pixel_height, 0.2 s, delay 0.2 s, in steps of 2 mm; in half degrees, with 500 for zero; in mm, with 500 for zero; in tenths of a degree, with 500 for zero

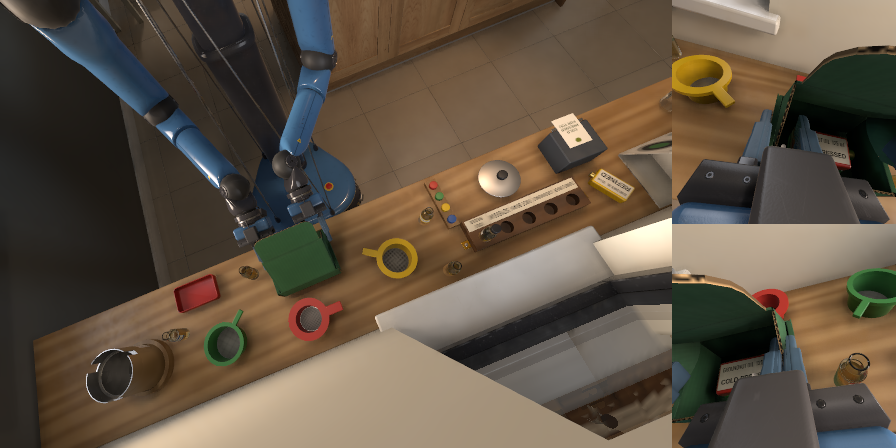R -269 823 136, 32 45 -83, -94 3 -34, 7. L -123 822 201, 36 45 -82, -90 -4 -42, 32. Base. Camera 1741, -10 95 28, 99 10 0

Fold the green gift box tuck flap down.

R268263459500500500493 L317224471507502522500 B500500500
